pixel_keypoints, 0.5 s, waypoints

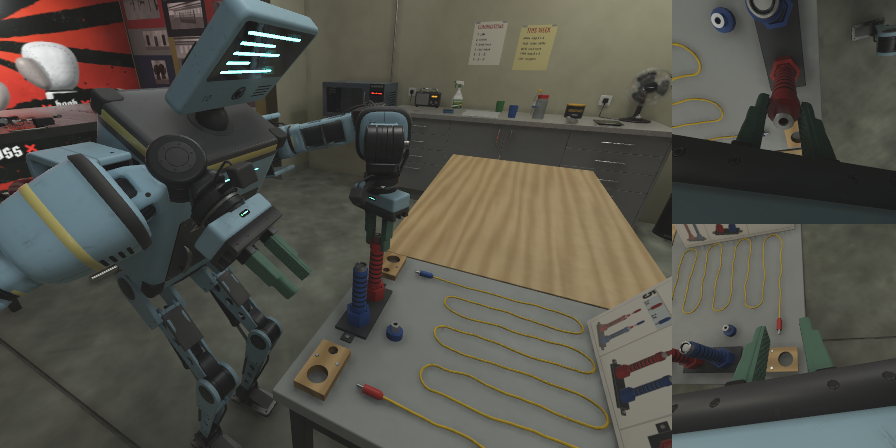R -56 74 433, 72 69 7, -32 42 -85, 33. L 90 37 690, 1 89 45, -64 -35 69, 32. Base. Camera 497, 1 -89 -45

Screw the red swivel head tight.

R392488500 L544449503543519505538534502 B500500500
